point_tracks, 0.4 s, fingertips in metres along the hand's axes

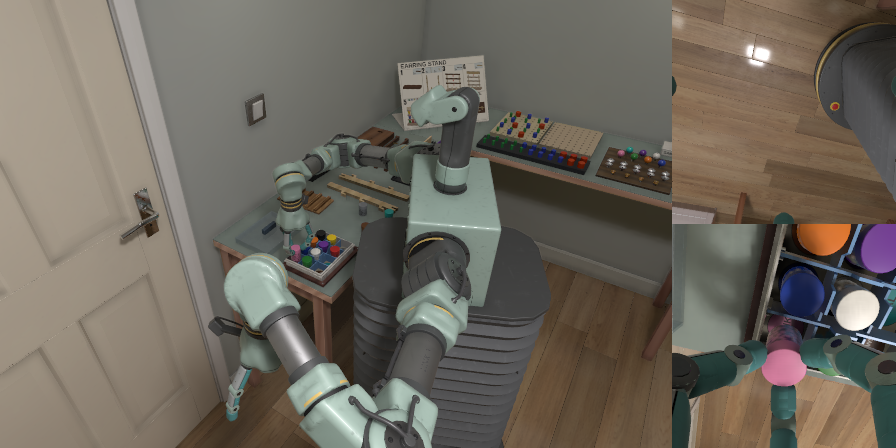R -122 69 1407, 1 80 60, 65 45 -61, 25, tips 0 -21 146, 19 9 145, -17 9 146. L -106 273 810, 2 80 60, -18 -59 79, 142, tips 0 82 147, 71 -41 147, -71 -41 147. Base. Camera 966, -2 -80 -60
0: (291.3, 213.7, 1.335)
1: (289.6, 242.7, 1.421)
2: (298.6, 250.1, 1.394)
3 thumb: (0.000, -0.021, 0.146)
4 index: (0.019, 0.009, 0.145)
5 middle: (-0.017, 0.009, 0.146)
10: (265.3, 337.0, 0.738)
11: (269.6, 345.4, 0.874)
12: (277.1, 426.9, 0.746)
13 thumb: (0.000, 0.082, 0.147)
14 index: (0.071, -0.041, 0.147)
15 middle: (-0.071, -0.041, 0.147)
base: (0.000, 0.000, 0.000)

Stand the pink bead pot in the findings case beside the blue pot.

0: (291.9, 220.9, 1.349)
1: (291.6, 250.4, 1.431)
2: (297.6, 255.3, 1.412)
3 thumb: (0.000, -0.014, 0.143)
4 index: (0.011, 0.005, 0.142)
5 middle: (-0.010, 0.003, 0.142)
10: (265.2, 336.9, 0.738)
11: (269.5, 345.5, 0.874)
12: (277.0, 426.9, 0.746)
